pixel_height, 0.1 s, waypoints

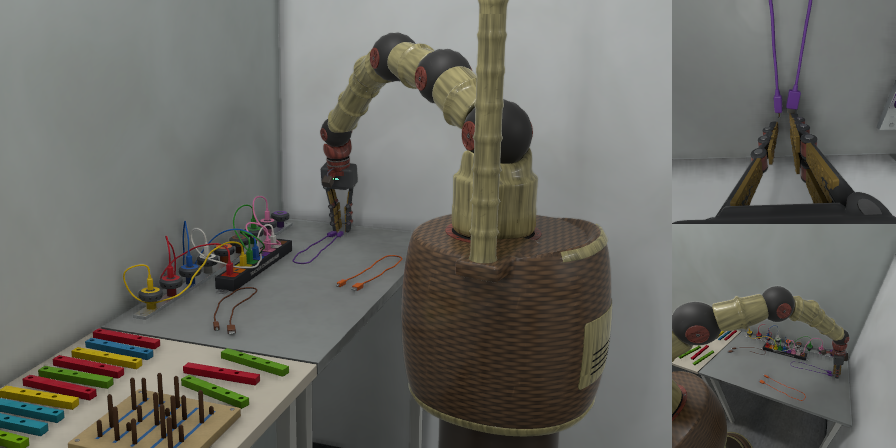R 16 711 2450, 6 98 17, -94 0 34, 19. Base. Camera 734, 0 28 96, 100 0 0

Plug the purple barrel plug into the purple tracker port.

R343224023499500500500 B500500500
